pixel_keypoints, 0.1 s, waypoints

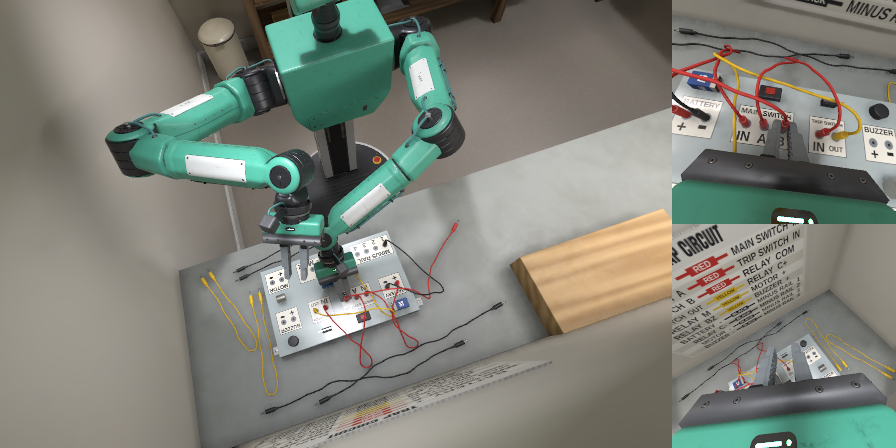R -81 98 680, 0 92 39, -99 -5 12, 22. L 26 204 957, 27 87 42, -95 31 -2, 11. Base. Camera 1033, -10 -38 -92

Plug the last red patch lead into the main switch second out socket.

R457489500470572500449570500 L497556509505607511512604511 B500500500
